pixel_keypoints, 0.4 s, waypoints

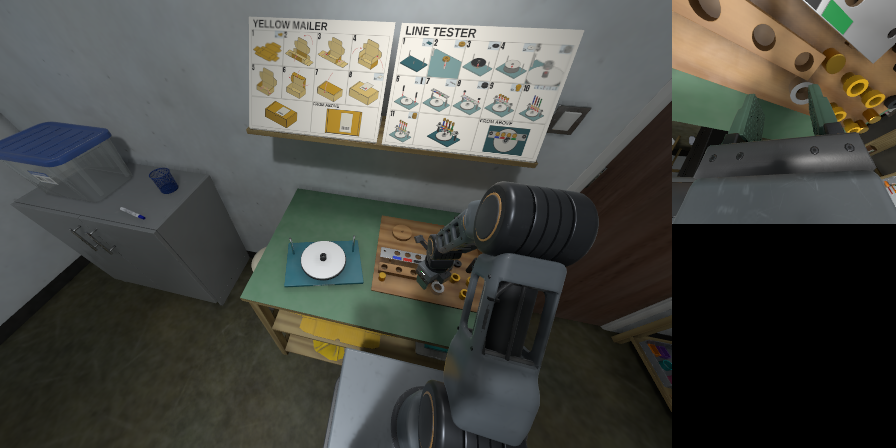R 309 179 777, 10 63 77, 88 -42 22, 56. Base. Camera 774, 0 -67 -74

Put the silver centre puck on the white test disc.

R616556521594593509611578517 B500500500
